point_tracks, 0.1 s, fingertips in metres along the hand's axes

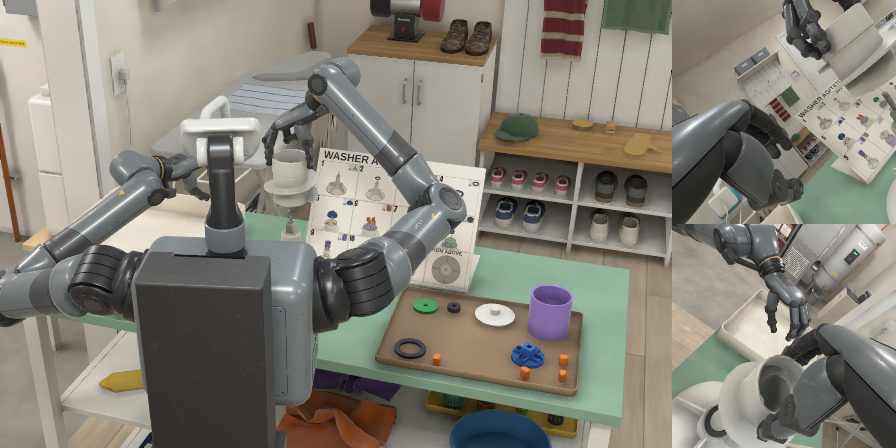R -98 -139 1962, -1 89 46, -95 -16 28, 73, tips 16 2 125, 28 92 127, 6 91 125, -13 42 57. L -279 -85 2045, 39 52 76, -55 79 -26, 36, tips 17 -20 123, 26 -73 124, 6 -73 124, -15 -73 121. Base. Camera 1161, 1 -89 -46
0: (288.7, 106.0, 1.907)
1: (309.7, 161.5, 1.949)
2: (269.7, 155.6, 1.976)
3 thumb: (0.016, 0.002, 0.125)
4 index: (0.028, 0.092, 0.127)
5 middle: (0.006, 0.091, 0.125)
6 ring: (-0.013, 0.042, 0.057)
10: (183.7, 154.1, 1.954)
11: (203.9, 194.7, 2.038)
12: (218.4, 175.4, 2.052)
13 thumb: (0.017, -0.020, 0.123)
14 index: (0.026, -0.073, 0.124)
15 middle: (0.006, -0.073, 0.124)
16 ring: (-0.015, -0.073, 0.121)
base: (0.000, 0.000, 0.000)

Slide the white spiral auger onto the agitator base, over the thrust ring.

0: (288.0, 109.0, 1.910)
1: (305.6, 163.9, 1.955)
2: (272.2, 158.7, 1.978)
3 thumb: (0.018, 0.025, 0.124)
4 index: (0.028, 0.086, 0.127)
5 middle: (0.006, 0.075, 0.123)
6 ring: (-0.013, 0.041, 0.057)
10: (184.2, 154.0, 1.953)
11: (204.3, 194.7, 2.037)
12: (218.8, 175.3, 2.052)
